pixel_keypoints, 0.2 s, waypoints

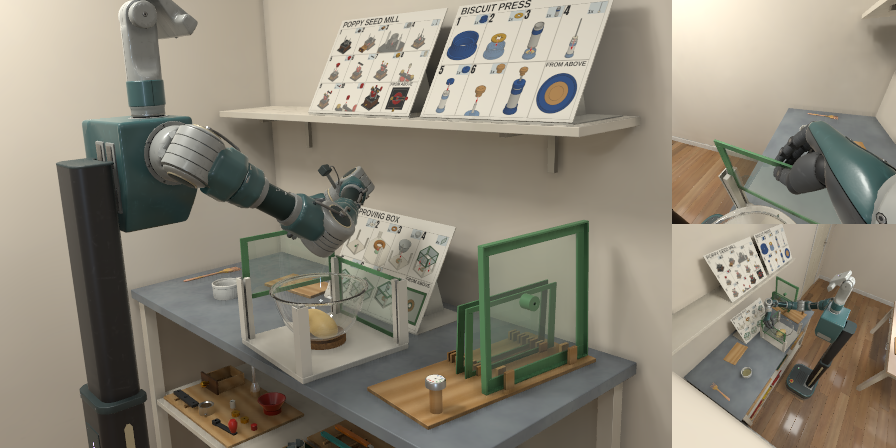R -124 20 1836, -54 83 -13, -62 -29 73, 0, tips 15 38 124, 21 54 125, 4 53 124, -13 51 121, -28 52 110. Base. Camera 710, -5 -97 -23

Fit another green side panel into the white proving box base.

R478473504455530506453528503t499508498i500497499m500499500r500499500l500500500 B500500500
